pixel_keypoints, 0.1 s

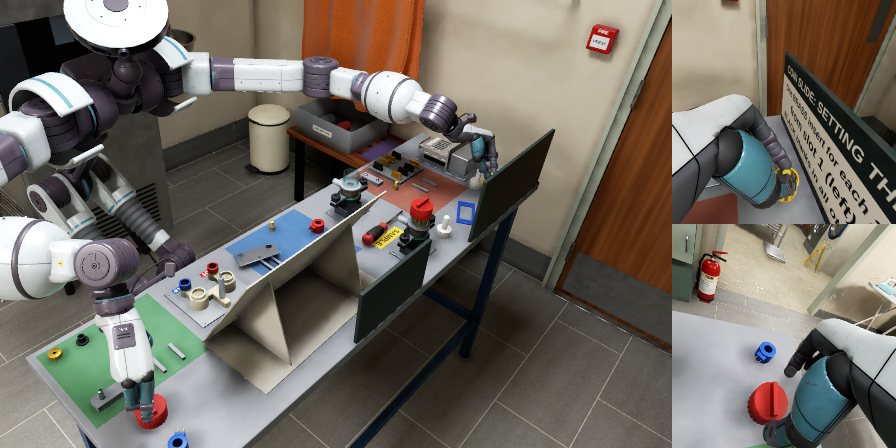R -344 307 966, -6 79 60, 32 59 -74, 44, tips 21 14 153, 22 102 155, 9 55 93. L 457 -157 1588, 37 90 21, -67 42 -61, 0, tips 21 -42 153, 24 -69 155, 9 -56 79. Base. Camera 915, 6 -80 -60

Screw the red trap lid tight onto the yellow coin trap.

R302694510312737507314778512t500500500i500500500m500500500 L622355487632415486636412486t501492498i501508498m500500500 B500500500
